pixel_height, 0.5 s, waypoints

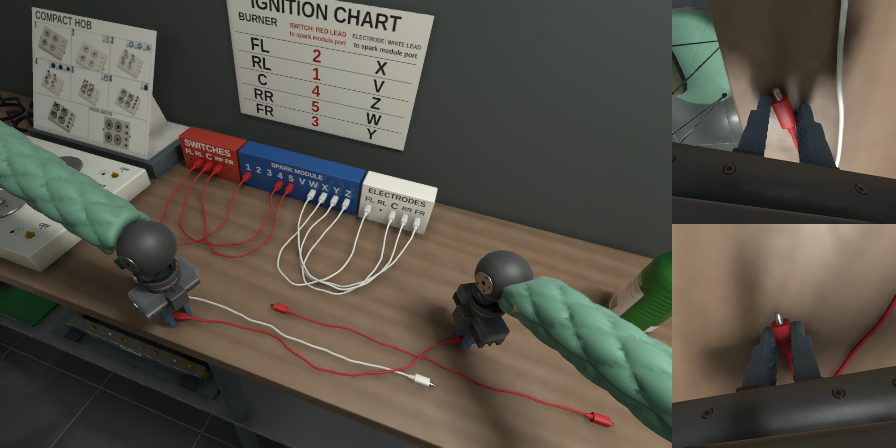R 308 651 357, 0 100 0, 20 0 -98, 14. L -281 650 387, 0 100 0, 60 0 80, 25. Base. Camera 663, 5 69 72, 100 -7 0

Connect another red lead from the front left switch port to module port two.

R462338012500500500486 L180312013500536500475
